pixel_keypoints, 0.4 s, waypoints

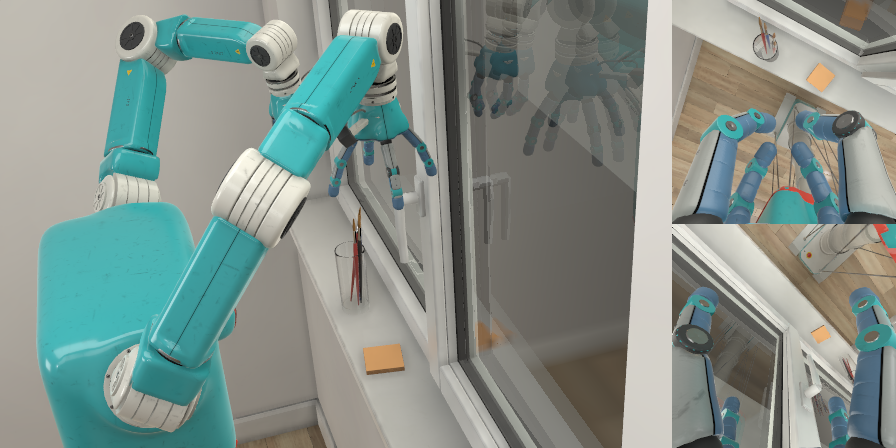R 67 -64 1412, 10 86 50, -25 -47 85, 126, tips 0 -73 123, 72 0 123, 0 72 123, -72 0 123. L -58 -146 1833, 25 76 59, 97 -16 -20, 27, tips 0 22 123, 18 0 123, 0 -18 123, -18 0 123. Camera 1237, -10 -86 -50

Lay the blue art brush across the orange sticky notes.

R539317500 L462321518488392523472400518t500490497i487500494m500513494r513500494
